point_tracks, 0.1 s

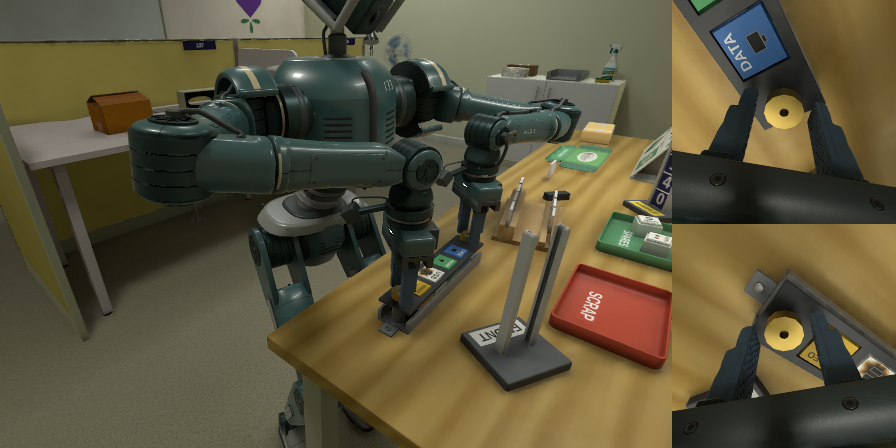R 106 105 614, 0 89 45, -14 -44 88, 42. L 275 18 789, 0 89 45, -14 -45 88, 42. Base. Camera 1266, 0 -89 -45
0: (406.8, 221.2, 0.560)
1: (406.4, 299.5, 0.587)
2: (395.2, 276.8, 0.641)
10: (476.9, 177.3, 0.735)
11: (460.7, 225.2, 0.816)
12: (474.1, 239.1, 0.762)
base: (0.000, 0.000, 0.000)

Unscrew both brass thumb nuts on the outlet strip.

0: (406.1, 221.8, 0.561)
1: (405.4, 300.0, 0.587)
2: (394.9, 277.2, 0.642)
10: (476.8, 177.4, 0.735)
11: (460.9, 225.3, 0.816)
12: (473.8, 239.2, 0.762)
